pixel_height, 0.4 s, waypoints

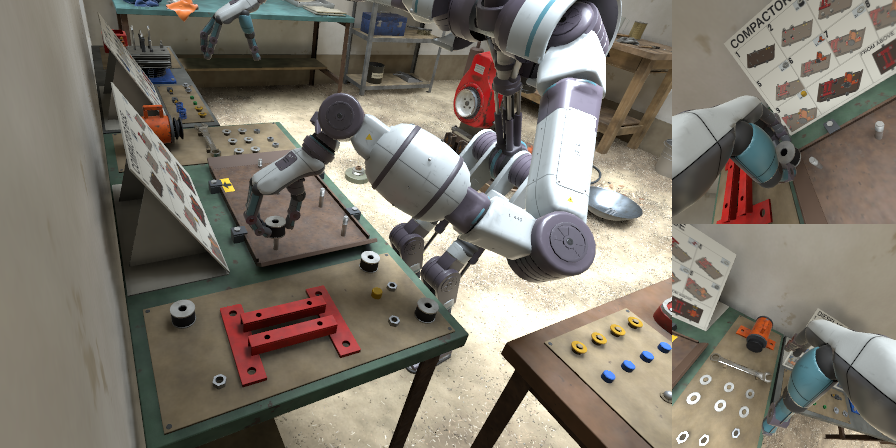R -271 350 1341, 0 100 0, -95 0 -31, 119, tips 21 -14 152, 30 130 154, 6 130 155. L -65 506 709, 1 100 -2, 89 0 46, 33, tips 21 -27 153, 34 -82 154, 9 -79 154. Base. Camera 608, 7 57 82, 99 -12 0

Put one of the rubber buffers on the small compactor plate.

R231053258t500500500i500500500m500500500 L279220097502507500485t501486497i499505499m500507498
